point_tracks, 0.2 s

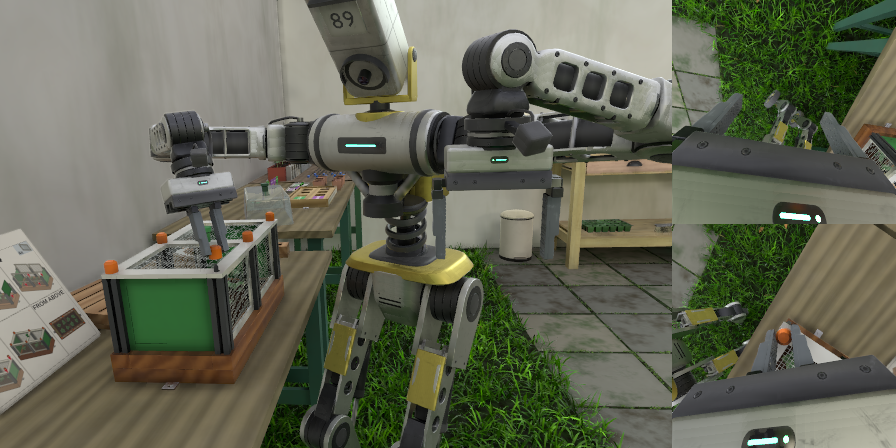R -205 39 786, 28 96 -7, -78 18 -60, 21. L 186 28 555, 5 97 23, -99 1 16, 110. Base. Camera 457, -5 -97 -23
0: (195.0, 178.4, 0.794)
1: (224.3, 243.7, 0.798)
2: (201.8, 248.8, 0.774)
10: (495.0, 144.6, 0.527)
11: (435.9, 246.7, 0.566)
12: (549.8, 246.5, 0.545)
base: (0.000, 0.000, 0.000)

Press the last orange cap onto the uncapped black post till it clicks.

0: (194.4, 182.4, 0.797)
1: (218.0, 248.9, 0.794)
2: (206.9, 251.5, 0.782)
